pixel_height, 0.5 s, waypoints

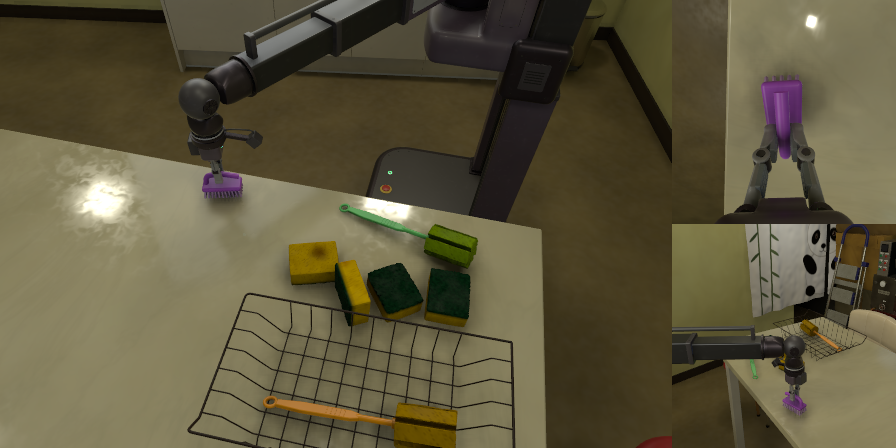R -252 735 739, 0 100 0, 4 0 -100, 10. Camera 801, 0 77 63, 100 0 0

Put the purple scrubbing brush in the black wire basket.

R210142156500500500490
